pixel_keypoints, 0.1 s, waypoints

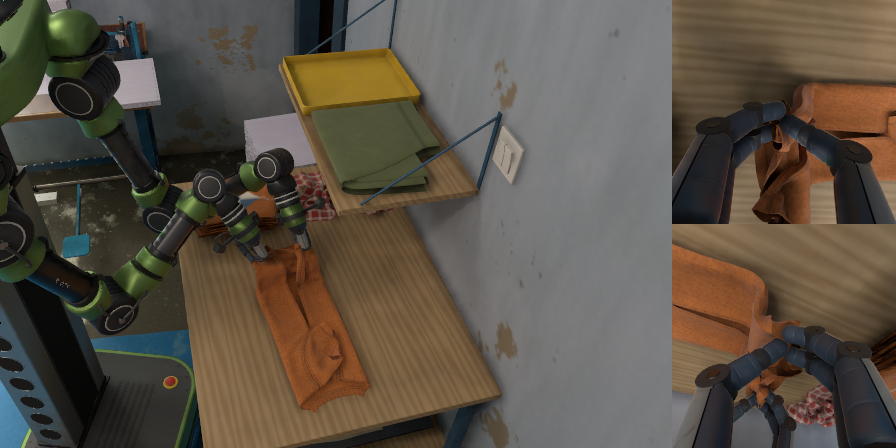R -197 81 1484, 17 60 78, -73 -46 51, 0, tips 0 -5 141, 12 7 144, -12 7 144. L -81 54 1526, 19 65 73, 31 67 -67, 0, tips 0 5 141, 12 -7 143, -12 -9 145. Base. Camera 2057, 6 -72 -70

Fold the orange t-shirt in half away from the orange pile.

R410504485425553485420547485t500514492i500487494m500488494 L458486483471536485469528485t500485492i500512494m500516493 B500500500
